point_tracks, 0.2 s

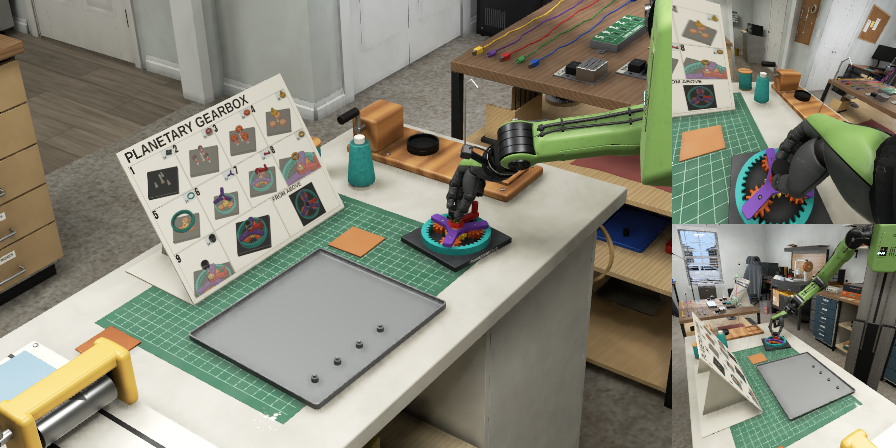R 228 -30 1926, -31 83 47, -8 -51 85, 20, tips 15 28 124, 24 64 125, 6 63 125, -10 43 56. Base. Camera 1060, -6 -85 -52
0: (480.1, 152.1, 1.870)
1: (458.2, 212.4, 1.909)
2: (454.3, 201.8, 1.943)
3: (0.015, 0.028, 0.124)
4: (0.024, 0.064, 0.125)
5: (0.006, 0.063, 0.125)
6: (-0.010, 0.043, 0.056)
base: (0.000, 0.000, 0.000)

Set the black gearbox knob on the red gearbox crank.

0: (480.2, 151.8, 1.868)
1: (457.3, 210.1, 1.913)
2: (454.9, 203.4, 1.935)
3: (0.016, 0.049, 0.118)
4: (0.022, 0.053, 0.122)
5: (0.006, 0.054, 0.122)
6: (-0.010, 0.042, 0.056)
